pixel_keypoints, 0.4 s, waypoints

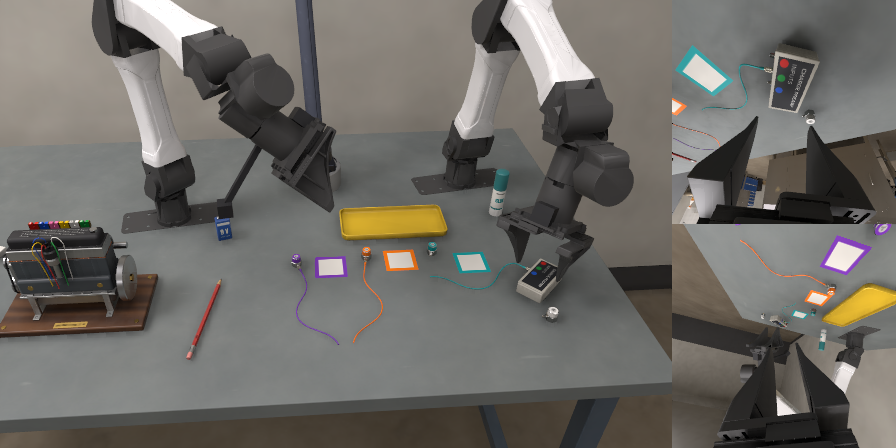R -19 -31 844, 77 51 38, -31 -22 92, 30. L 325 66 902, -24 91 34, 73 40 -55, 64. Camera 656, -1 -80 -59

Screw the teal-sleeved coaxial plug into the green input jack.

L735427476732553477682518478
